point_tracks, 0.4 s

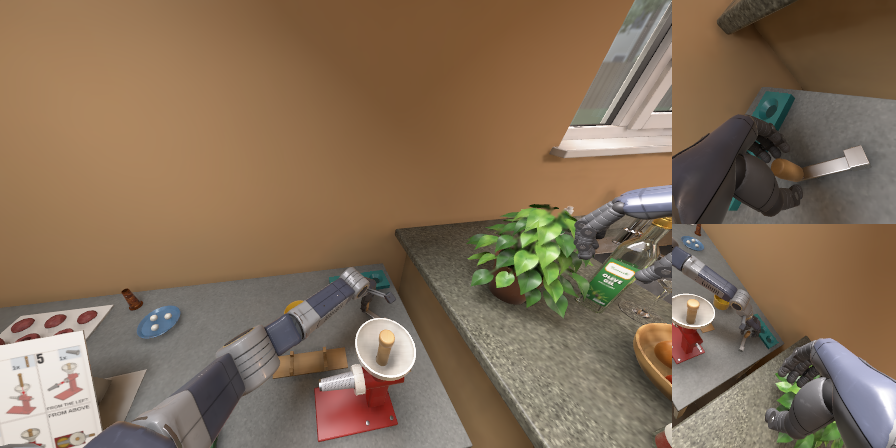R 399 53 319, 0 84 54, -56 -44 70, 42, tips 15 18 124, 21 76 125, 4 75 126, -12 76 122, -28 78 109. L 111 284 809, 1 84 54, -44 49 -75, 43, tips 15 -18 124, 21 -76 125, 4 -76 125, -13 -77 121, -28 -79 109. Base. Camera 723, 0 -84 -54
0: (686.1, 180.5, 0.254)
1: (648.6, 273.3, 0.297)
2: (585.6, 248.6, 0.341)
3: (0.015, 0.018, 0.124)
4: (0.021, 0.076, 0.125)
5: (0.004, 0.075, 0.126)
6: (-0.012, 0.076, 0.122)
7: (-0.028, 0.078, 0.109)
10: (368.3, 278.3, 0.744)
11: (362.8, 308.6, 0.785)
12: (368.7, 295.3, 0.833)
13: (0.015, -0.018, 0.124)
14: (0.021, -0.076, 0.125)
15: (0.004, -0.076, 0.125)
16: (-0.013, -0.077, 0.121)
17: (-0.028, -0.079, 0.109)
base: (0.000, 0.000, 0.000)

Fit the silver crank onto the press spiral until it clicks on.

0: (686.4, 180.5, 0.254)
1: (648.8, 273.3, 0.297)
2: (585.7, 248.7, 0.340)
5: (0.003, 0.076, 0.126)
6: (-0.012, 0.075, 0.121)
10: (368.3, 278.2, 0.744)
11: (364.0, 305.9, 0.794)
12: (367.6, 297.6, 0.824)
13: (0.015, -0.030, 0.124)
14: (0.021, -0.064, 0.125)
15: (0.004, -0.064, 0.125)
16: (-0.013, -0.065, 0.121)
17: (-0.028, -0.066, 0.109)
